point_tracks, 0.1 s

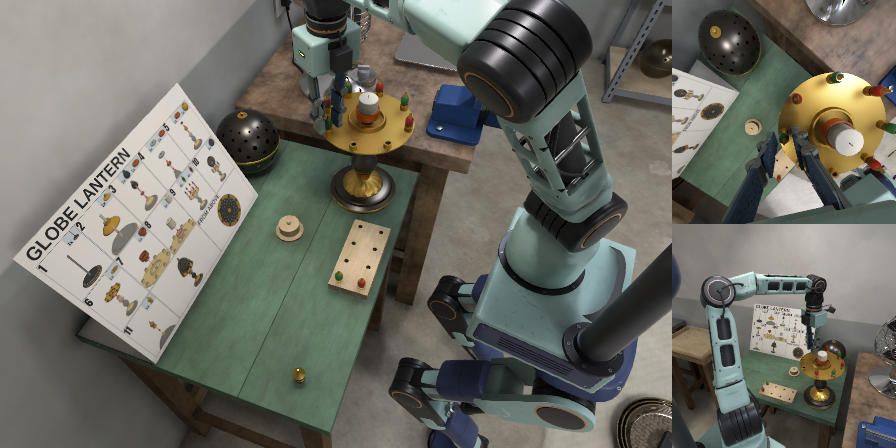R -15 -197 863, 0 61 79, 82 -45 35, 26. Camera 799, 0 -61 -79
0: (326.2, 61.2, 0.768)
1: (317.0, 122.6, 0.855)
2: (337.3, 113.4, 0.871)

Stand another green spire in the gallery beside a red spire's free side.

0: (326.2, 61.1, 0.768)
1: (315.7, 123.0, 0.854)
2: (338.5, 112.7, 0.872)
